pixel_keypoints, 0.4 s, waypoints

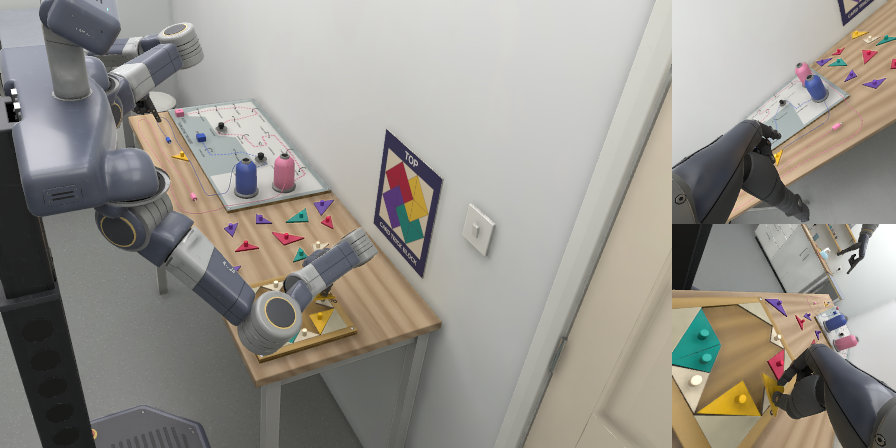R -38 157 1541, 6 71 70, -75 -43 50, 2, tips 15 34 125, 16 57 125, 6 45 67, -10 41 59, -22 40 54. L -569 -295 1838, -8 81 58, -89 20 -40, 72, tips 15 12 123, 15 -106 124, 6 -44 74, -10 -40 66, -21 -39 60. Base. Camera 1094, 8 -81 -58

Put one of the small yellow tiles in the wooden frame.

R477554497482604500477601496t501506498i501495499m500500500r501499500l500500501 L299288500289349501318343500t500500500i500500500m500500500r500500500l500500500 B500500500
